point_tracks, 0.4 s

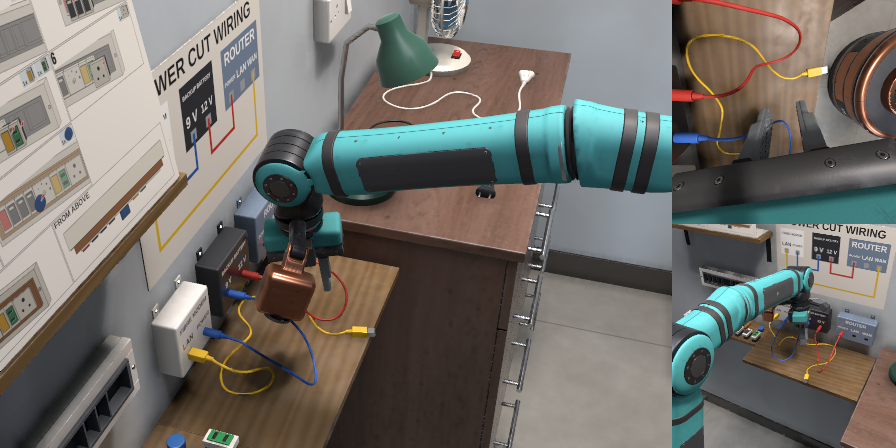R -34 90 1262, 13 74 66, 99 -10 -7, 29. Base. Camera 921, 0 -82 -57
0: (300.4, 223.8, 1.183)
1: (296.8, 283.5, 1.264)
2: (328.4, 280.3, 1.260)
base: (0.000, 0.000, 0.000)

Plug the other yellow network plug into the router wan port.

0: (344.6, 222.2, 1.221)
1: (334.5, 282.4, 1.297)
2: (358.1, 294.2, 1.269)
